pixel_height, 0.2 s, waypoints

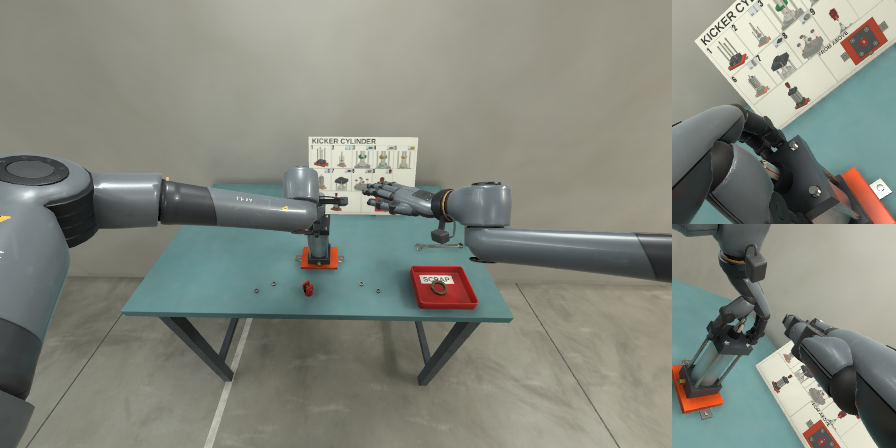R 137 396 444, -23 94 26, -59 -35 73, 28, tips 58 103 74, 33 142 96, 6 153 101, -22 144 97. L -53 470 528, 0 100 0, -2 0 -100, 66, tips 17 -6 124, 27 -88 125, 6 -88 124, -14 -43 57. Base. Head 0 42. Camera 635, 0 67 74, 100 0 0

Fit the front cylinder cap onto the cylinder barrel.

R390222239500500500499t499500500i500500500m500500500r500499501 L317223160500500500485t502475498i499512500m500512499r500501501 B500500500 E500500
